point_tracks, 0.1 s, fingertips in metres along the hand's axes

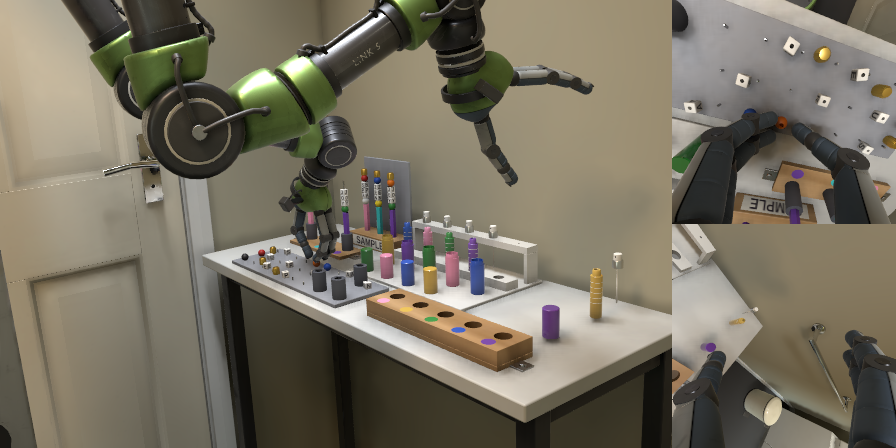R 274 -124 923, 81 45 38, 55 -80 -24, 126, tips 0 -75 146, 12 74 147, -12 74 147. L -42 56 1383, 5 97 25, -72 -14 68, 15, tips 0 17 145, 12 -15 146, -12 -16 147. Base. Camera 416, -7 -97 -24
0: (474.8, 82.2, 0.878)
1: (507.7, 174.2, 0.941)
2: (576.4, 82.8, 0.906)
3 thumb: (0.000, -0.075, 0.146)
4 index: (0.012, 0.074, 0.147)
5 middle: (-0.012, 0.074, 0.147)
10: (310.1, 192.2, 1.353)
11: (307.5, 249.8, 1.395)
12: (320.1, 252.7, 1.371)
13 thumb: (0.000, 0.017, 0.145)
14 index: (0.012, -0.015, 0.146)
15 middle: (-0.012, -0.016, 0.147)
base: (0.000, 0.000, 0.000)

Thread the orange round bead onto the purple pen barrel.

0: (474.6, 82.0, 0.878)
1: (507.5, 174.1, 0.941)
2: (576.2, 82.7, 0.906)
10: (310.2, 198.4, 1.356)
11: (307.7, 255.6, 1.398)
12: (320.3, 258.7, 1.374)
14 index: (0.012, -0.016, 0.146)
